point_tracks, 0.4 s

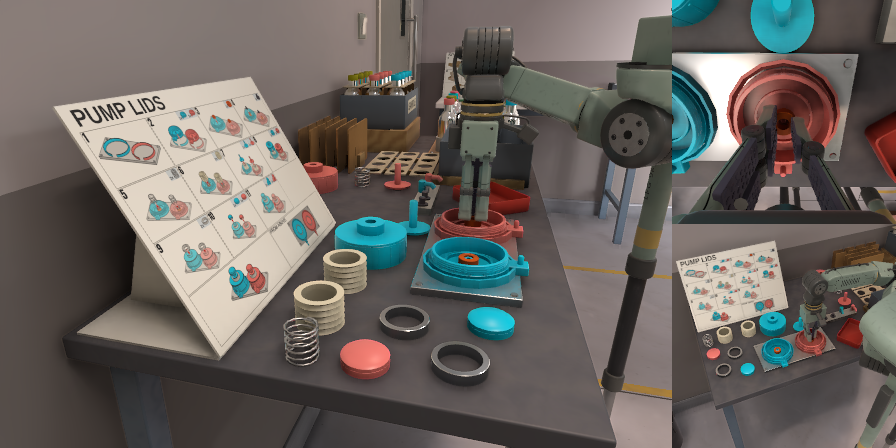R 230 -27 799, 2 94 35, 29 -34 89, 14. Base. Camera 315, -2 -94 -35
0: (478.6, 134.6, 0.756)
1: (472.2, 209.9, 0.783)
2: (473.0, 203.5, 0.814)
base: (0.000, 0.000, 0.000)

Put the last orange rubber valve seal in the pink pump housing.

0: (477.9, 144.2, 0.762)
1: (471.6, 218.7, 0.789)
2: (472.5, 211.9, 0.819)
